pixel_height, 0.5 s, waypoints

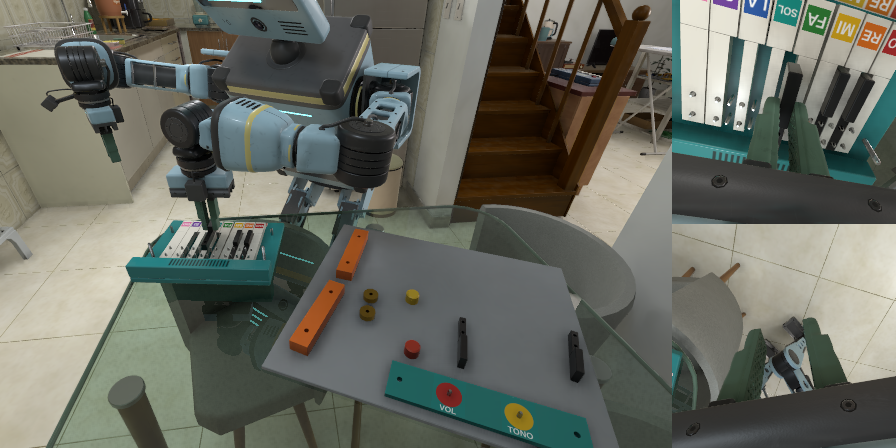R -547 343 816, 0 100 1, -61 0 79, 32. L -252 402 602, 0 100 0, 100 0 2, 10. Base. Camera 479, 1 55 83, 100 -2 0

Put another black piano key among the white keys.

R113153136 L210226068501501498497 B500500500
